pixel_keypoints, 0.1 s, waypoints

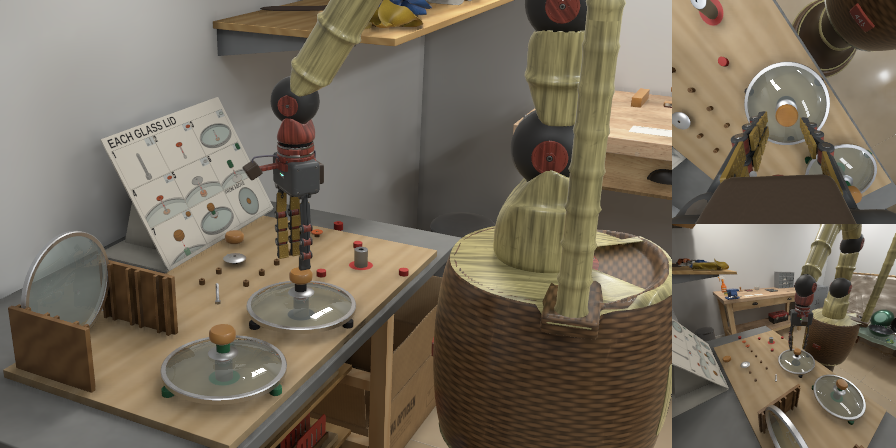R -70 51 1603, -1 93 37, 45 34 -83, 52. Base. Camera 772, 1 -93 -37

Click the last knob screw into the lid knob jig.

R439432503432523491450531514 B500500500
